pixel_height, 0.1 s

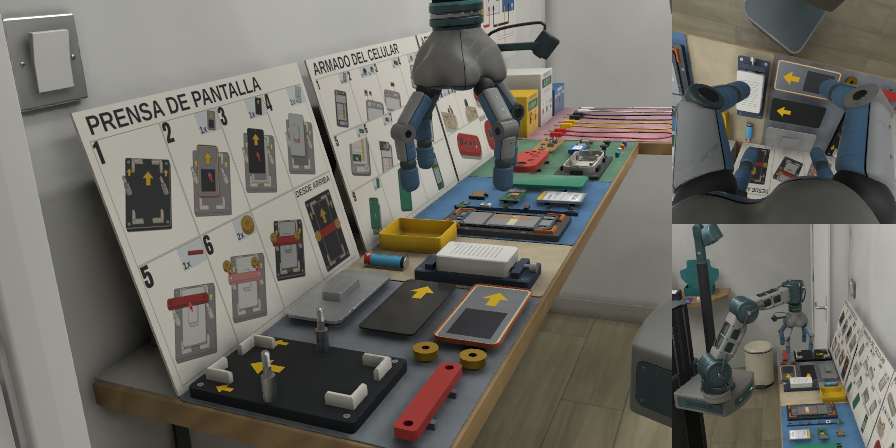R 132 204 854, 0 100 1, -88 1 -48, 122, tips 0 -69 157, 72 0 158, 0 72 158, -72 0 158. Camera 379, -2 30 96, 100 8 0

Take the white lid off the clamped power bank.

R468178146499514500490t500505500i495500500m500495500r505500500
